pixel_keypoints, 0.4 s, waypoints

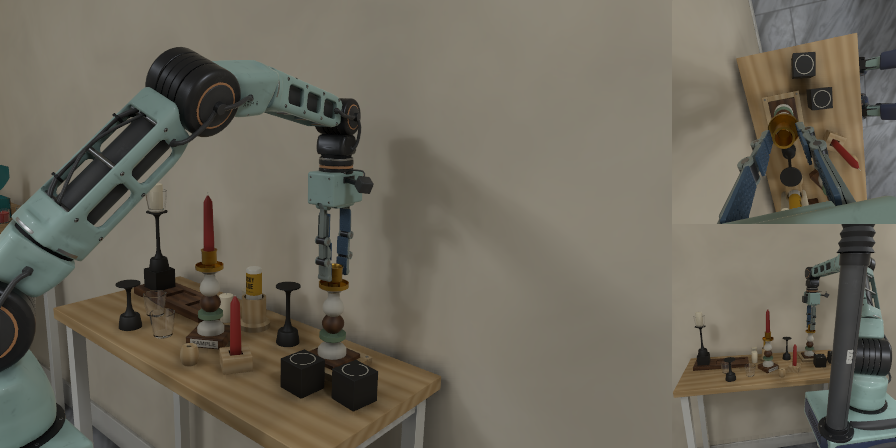R -4 80 1086, -2 98 21, -60 15 -78, 43. Base. Camera 517, 3 -98 -22

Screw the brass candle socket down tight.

R498469500494554505502567495 B500500500
